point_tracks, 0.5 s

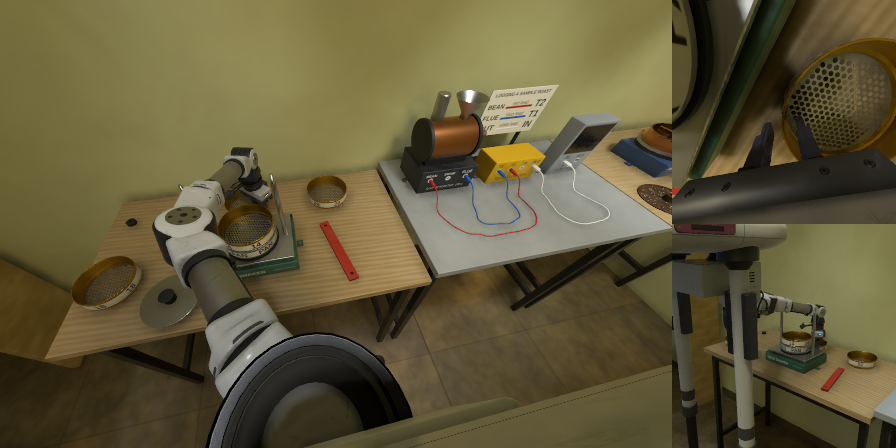R -273 -51 889, 0 64 77, -83 -43 35, 30. Base. Camera 674, 0 -64 -77
0: (252.2, 184.4, 0.796)
1: (265.6, 212.0, 0.880)
2: (255.7, 206.5, 0.898)
base: (0.000, 0.000, 0.000)

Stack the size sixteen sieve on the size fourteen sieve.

0: (252.1, 184.3, 0.796)
1: (262.6, 210.3, 0.885)
2: (258.6, 208.1, 0.892)
